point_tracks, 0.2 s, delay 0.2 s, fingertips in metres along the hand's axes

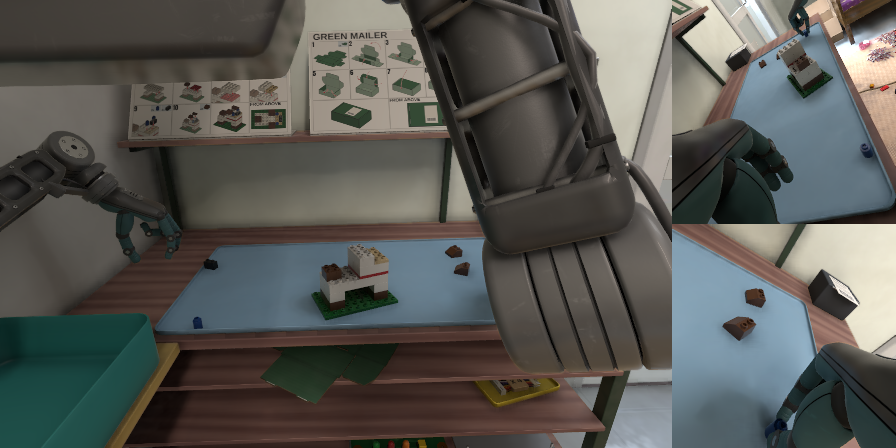R 365 136 686, 3 94 35, 33 -34 88, 2, tips 15 35 125, 15 61 125, 6 44 69, -10 40 61. L -366 59 673, 3 94 34, -93 15 -33, 43, tips 15 -18 124, 24 -76 125, 7 -76 125, -10 -40 66. Base. Camera 399, -3 -94 -34
0: (524.7, 235.6, 0.644)
1: (515.9, 293.1, 0.676)
2: (514.3, 287.5, 0.696)
3 thumb: (0.015, 0.035, 0.125)
4 index: (0.015, 0.061, 0.125)
5 middle: (0.006, 0.044, 0.069)
6 ring: (-0.010, 0.040, 0.061)
10: (137.9, 194.3, 0.632)
11: (133.4, 255.6, 0.662)
12: (168.7, 250.1, 0.683)
13 thumb: (0.015, -0.018, 0.124)
14 index: (0.024, -0.076, 0.125)
15 middle: (0.007, -0.076, 0.125)
16 ring: (-0.010, -0.040, 0.066)
base: (0.000, 0.000, 0.000)

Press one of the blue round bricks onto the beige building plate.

0: (515.9, 210.4, 0.628)
1: (507.5, 270.3, 0.660)
2: (505.7, 265.6, 0.678)
3 thumb: (0.016, 0.044, 0.122)
4 index: (0.016, 0.053, 0.123)
5 middle: (0.006, 0.044, 0.065)
6 ring: (-0.010, 0.041, 0.057)
10: (138.0, 194.3, 0.632)
11: (133.5, 255.7, 0.662)
12: (168.7, 250.1, 0.683)
14 index: (0.023, -0.076, 0.125)
